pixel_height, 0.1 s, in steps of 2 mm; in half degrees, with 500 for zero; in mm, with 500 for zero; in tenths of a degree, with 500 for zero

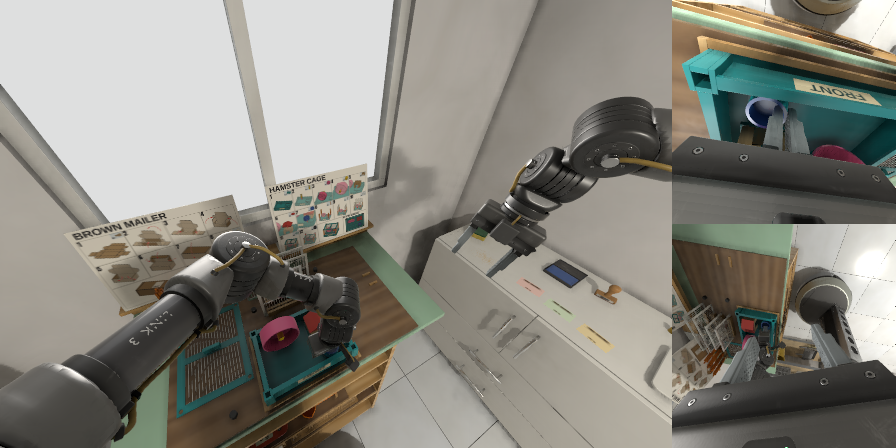R 301 373 342, -31 95 -2, 71 22 -67, 70. L -35 726 303, -17 98 14, -88 -8 -46, 5. Base. Camera 1620, 0 63 78, 100 0 0

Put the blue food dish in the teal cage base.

R473258624 L324348445503500495495
